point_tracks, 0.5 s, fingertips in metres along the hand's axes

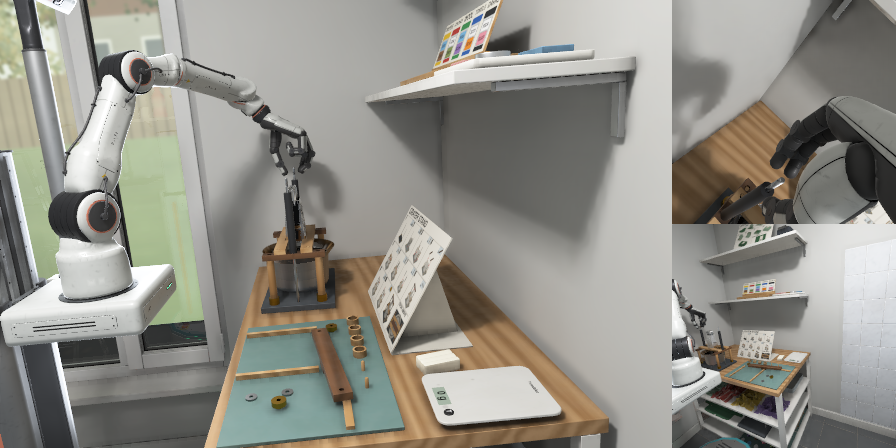R -143 -184 1680, 11 97 22, 95 -17 24, 35, tips 21 38 176, 34 94 178, 9 94 177, -14 57 94, -30 55 84. Base. Camera 554, -8 -97 -21
0: (287.1, 131.2, 1.653)
1: (284.0, 168.8, 1.673)
2: (300.0, 166.4, 1.686)
3 thumb: (0.021, 0.038, 0.176)
4 index: (0.034, 0.094, 0.178)
5 middle: (0.009, 0.094, 0.177)
6 ring: (-0.014, 0.057, 0.094)
7 little: (-0.030, 0.055, 0.084)
base: (0.000, 0.000, 0.000)

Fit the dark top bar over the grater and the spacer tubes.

0: (291.3, 130.8, 1.630)
1: (285.8, 168.9, 1.652)
2: (305.2, 166.7, 1.661)
3 thumb: (0.021, 0.033, 0.176)
4 index: (0.034, 0.100, 0.178)
5 middle: (0.009, 0.100, 0.177)
6 ring: (-0.014, 0.057, 0.093)
7 little: (-0.030, 0.055, 0.085)
